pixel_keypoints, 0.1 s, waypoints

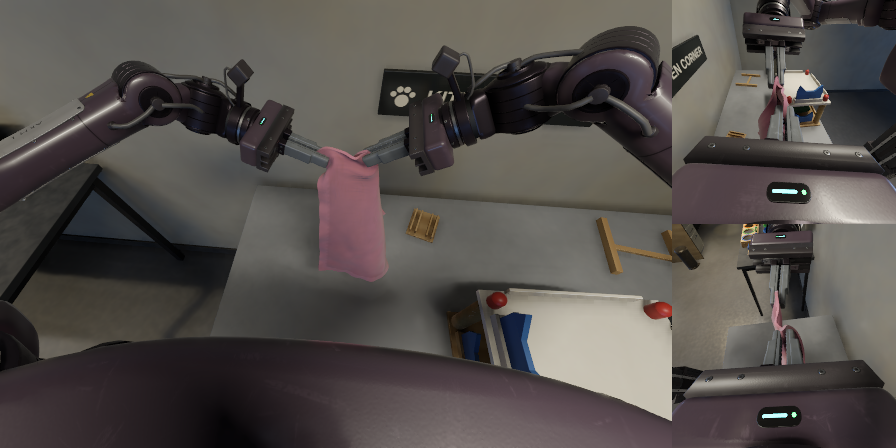R 59 -112 451, -81 20 54, 14 -85 52, 6. L -22 -112 460, 93 36 9, -27 82 -50, 3. Base. Camera 878, 0 -52 -85

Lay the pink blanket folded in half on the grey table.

R609354495533420475536377521 L418358500485405503488394497 B500501500
